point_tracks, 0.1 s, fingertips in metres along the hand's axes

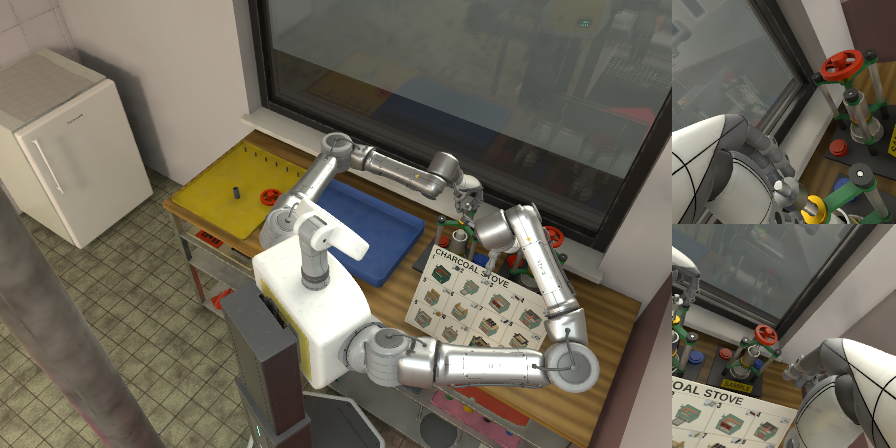R 444 96 1468, 1 68 74, 82 -43 39, 104, tips 9 -10 133, 25 112 135, 6 113 135, -11 113 131. L 434 -55 1828, 2 69 73, -92 30 -26, 34, tips 15 -26 134, 25 -76 136, 7 -76 135, -11 -43 71. Base. Camera 2407, -1 -67 -74
0: (511.3, 229.1, 1.380)
1: (484.6, 269.8, 1.444)
2: (516.9, 248.7, 1.492)
3 thumb: (0.009, -0.010, 0.133)
4 index: (0.025, 0.112, 0.135)
5 middle: (0.006, 0.113, 0.135)
6 ring: (-0.011, 0.113, 0.131)
10: (471.3, 179.5, 1.741)
11: (458.5, 208.7, 1.821)
12: (472.2, 204.1, 1.835)
13 thumb: (0.015, -0.026, 0.134)
14 index: (0.025, -0.076, 0.136)
15 middle: (0.007, -0.076, 0.135)
16 ring: (-0.011, -0.043, 0.071)
base: (0.000, 0.000, 0.000)

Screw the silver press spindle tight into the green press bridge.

0: (511.6, 229.3, 1.379)
1: (484.8, 270.0, 1.444)
2: (517.1, 248.9, 1.492)
5 middle: (0.007, 0.113, 0.135)
10: (471.6, 179.6, 1.739)
11: (461.8, 210.8, 1.813)
12: (469.9, 201.9, 1.840)
13 thumb: (0.014, -0.027, 0.134)
14 index: (0.025, -0.074, 0.136)
15 middle: (0.007, -0.075, 0.135)
